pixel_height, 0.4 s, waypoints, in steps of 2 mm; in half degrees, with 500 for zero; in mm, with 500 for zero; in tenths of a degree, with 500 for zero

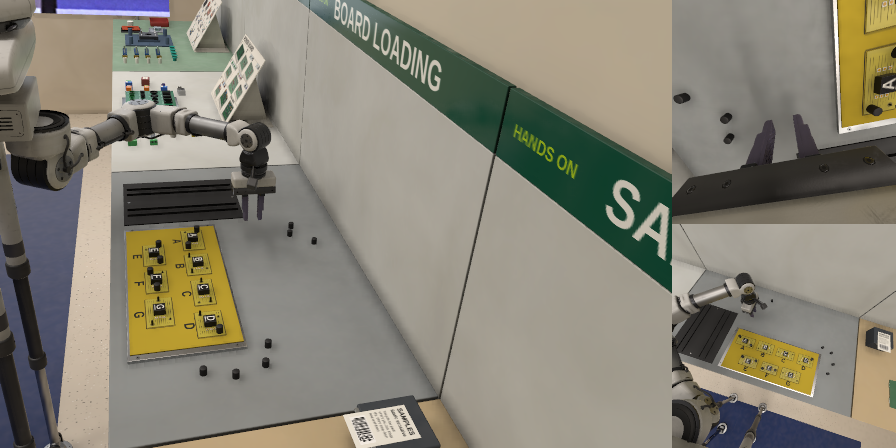R -156 811 1486, 0 100 -1, -96 -1 -30, 27. Base. Camera 1729, 4 48 88, 100 -9 0

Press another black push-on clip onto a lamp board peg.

R291212449501500499500 B500500500
